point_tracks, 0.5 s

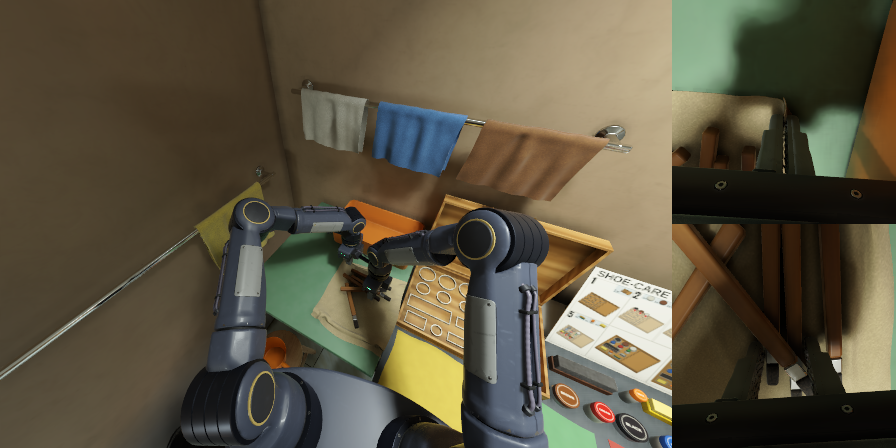R 131 236 782, 0 70 71, 56 -59 58, 36. L 53 144 876, 0 70 71, 50 -62 61, 2. Base. Head 15 45. Camera 737, 0 -70 -71
0: (377.2, 271.8, 0.697)
1: (368.7, 296.7, 0.766)
2: (376.1, 284.5, 0.799)
10: (350.0, 240.0, 0.791)
11: (349.8, 257.9, 0.883)
12: (347.2, 261.9, 0.870)
base: (0.000, 0.000, 0.000)
head: (0.260, 0.787)

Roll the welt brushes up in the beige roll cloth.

0: (377.1, 271.6, 0.698)
1: (369.1, 295.9, 0.769)
2: (375.7, 285.0, 0.798)
10: (349.9, 240.5, 0.793)
11: (349.6, 258.2, 0.885)
12: (346.9, 262.4, 0.871)
head: (0.263, 0.786)
